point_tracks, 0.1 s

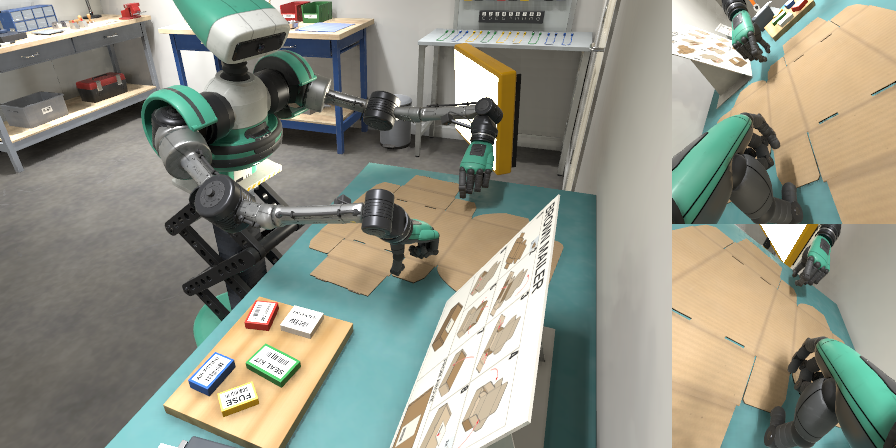R 153 80 964, 13 81 58, 65 -51 56, 29, tips 16 17 107, 16 77 108, 6 44 74, -10 40 66, -21 39 60. L 332 -73 1206, 0 90 44, 42 -40 81, 29, tips 16 -17 107, 16 -77 107, 6 -44 75, -10 -40 66, -21 -39 59. Base. Camera 616, -5 -85 -53
0: (407.1, 214.4, 0.894)
1: (402.7, 268.9, 0.950)
2: (416.2, 255.6, 0.978)
3: (0.016, 0.017, 0.107)
4: (0.016, 0.077, 0.108)
5: (0.006, 0.044, 0.074)
6: (-0.010, 0.040, 0.066)
7: (-0.021, 0.039, 0.060)
10: (470.6, 149.4, 1.153)
11: (466.4, 191.3, 1.225)
12: (462.7, 198.0, 1.186)
13: (0.016, -0.017, 0.107)
14: (0.016, -0.077, 0.107)
15: (0.006, -0.044, 0.075)
16: (-0.010, -0.040, 0.066)
17: (-0.021, -0.039, 0.059)
base: (0.000, 0.000, 0.000)

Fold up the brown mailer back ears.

0: (407.4, 222.5, 0.905)
1: (403.3, 276.0, 0.960)
2: (416.6, 262.7, 0.988)
4: (0.016, 0.078, 0.108)
10: (470.3, 156.7, 1.161)
11: (466.4, 197.9, 1.234)
12: (462.7, 204.8, 1.194)
13: (0.015, -0.017, 0.106)
14: (0.016, -0.078, 0.107)
